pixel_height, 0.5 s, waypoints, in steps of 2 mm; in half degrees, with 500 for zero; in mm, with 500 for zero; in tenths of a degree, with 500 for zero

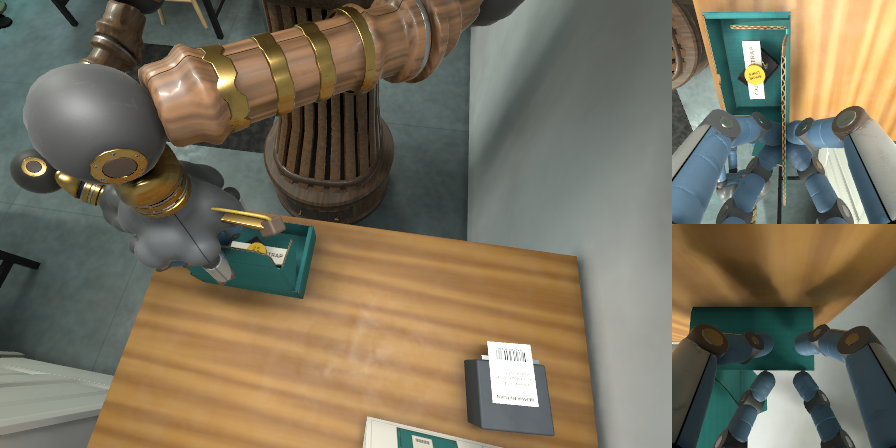R -328 661 282, 81 56 -15, 52 -58 63, 41, tips 0 -28 179, 28 0 179, -4 32 180, -31 4 179. L -203 466 160, -10 99 2, 56 7 -82, 6, tips 0 14 173, 12 0 171, 0 -11 172, -12 2 172. Base. Camera 1531, -3 92 39, 100 4 0

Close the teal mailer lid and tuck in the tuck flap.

R199224432501500502485t500500500i500500500m508492497r506492499 L211249533499500500499t500502502i500500501m500501500r501497501 B500500500
